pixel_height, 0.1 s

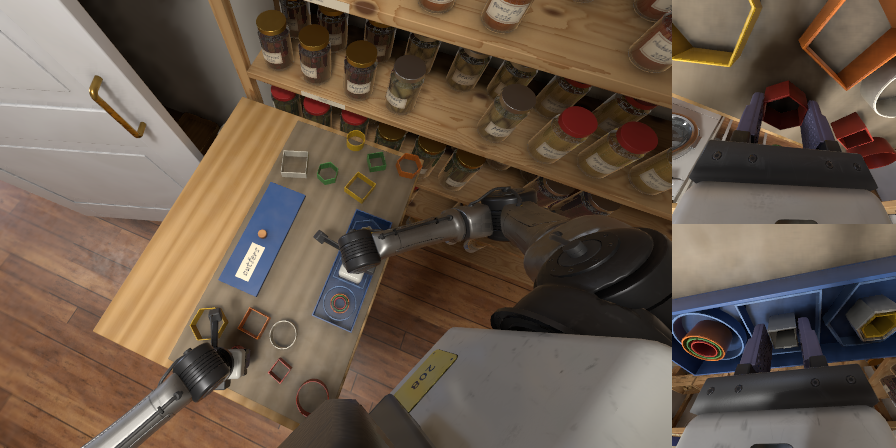R 47 744 130, 0 100 0, 38 0 93, 35. L -243 751 -89, 0 100 0, 100 0 2, 47. Base. Camera 795, 0 95 32, 100 0 0

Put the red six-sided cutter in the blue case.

R354264071500501501500 L231358060500500500487
